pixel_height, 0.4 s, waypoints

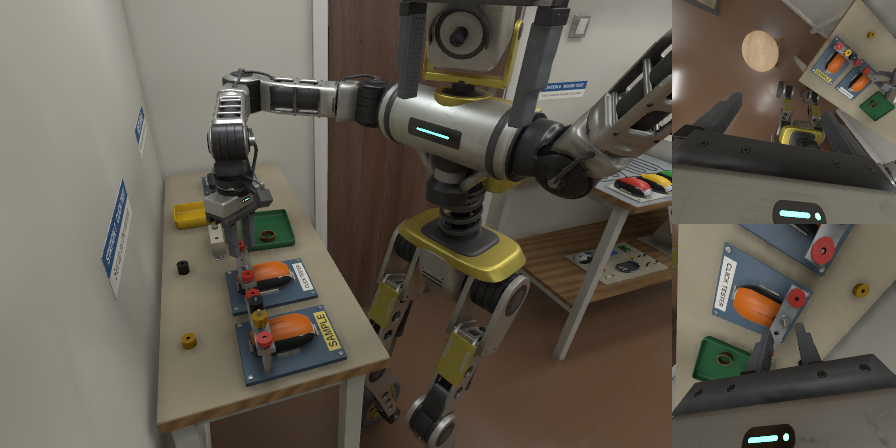R -177 431 644, 0 100 0, -51 0 -86, 32. L 111 80 364, 0 100 0, -63 0 78, 110. Base. Camera 555, 1 51 86, 100 -1 0

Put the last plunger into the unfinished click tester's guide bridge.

R229221140500507500500 L458096475 B500500500
